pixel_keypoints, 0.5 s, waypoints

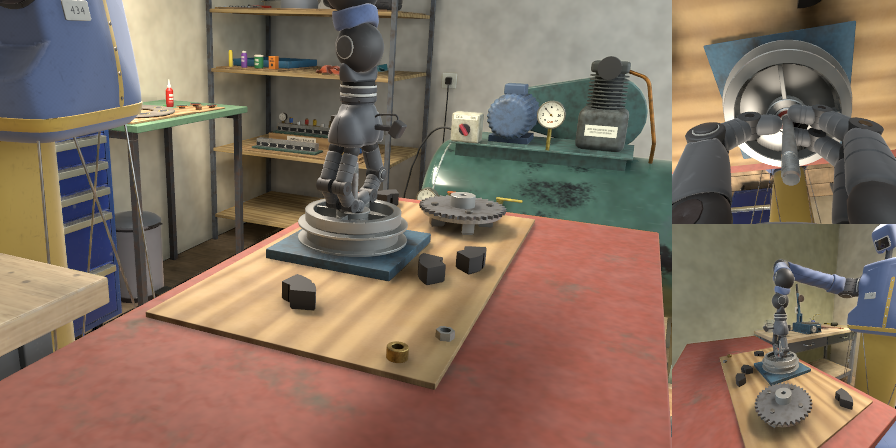R 32 -26 1099, -2 96 29, -59 22 -78, 5, tips 0 -14 157, 15 13 159, -15 13 158. Camera 374, 3 -96 -29

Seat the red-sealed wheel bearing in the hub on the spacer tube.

R523342481540441507509459450t500469508i500536508m500539509
